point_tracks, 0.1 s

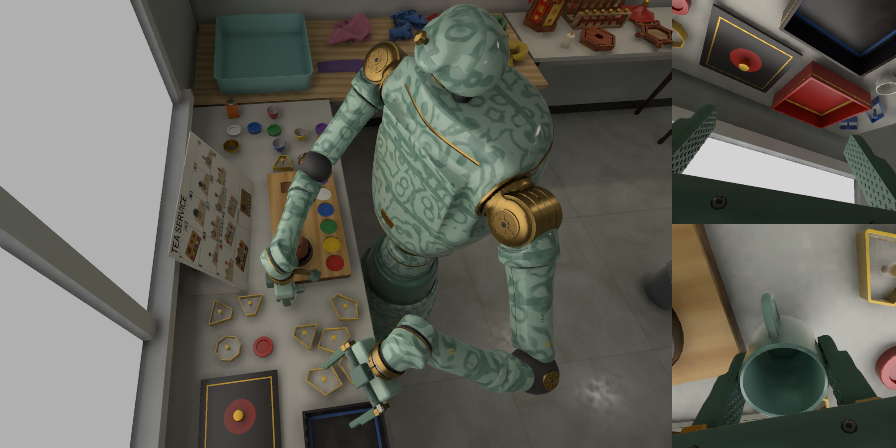R -143 194 1074, -4 53 85, 16 84 -52, 57. L 12 341 761, -60 64 47, 47 76 -44, 110. Base. Camera 1095, 4 -52 -85
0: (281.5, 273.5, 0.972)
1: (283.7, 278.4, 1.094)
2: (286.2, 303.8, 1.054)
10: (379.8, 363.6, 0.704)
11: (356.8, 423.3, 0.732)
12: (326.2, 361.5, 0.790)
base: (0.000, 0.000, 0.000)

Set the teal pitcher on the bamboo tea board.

0: (280.1, 262.7, 0.938)
1: (282.2, 270.7, 1.057)
2: (285.4, 293.1, 1.022)
10: (379.9, 363.5, 0.704)
11: (357.0, 423.2, 0.732)
12: (326.4, 361.4, 0.790)
